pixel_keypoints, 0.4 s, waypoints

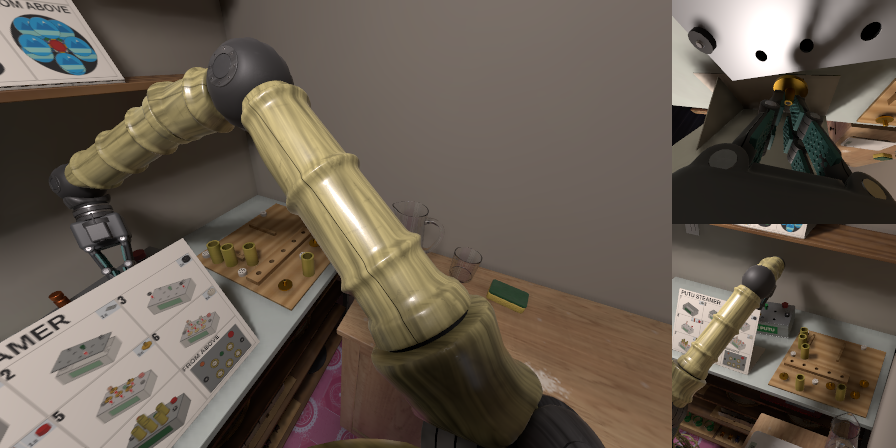R -467 126 544, 37 93 7, 77 -35 54, 11. Base. Camera 572, 0 -83 -56

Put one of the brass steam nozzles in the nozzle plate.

R245530481260611474272604462 B500500500
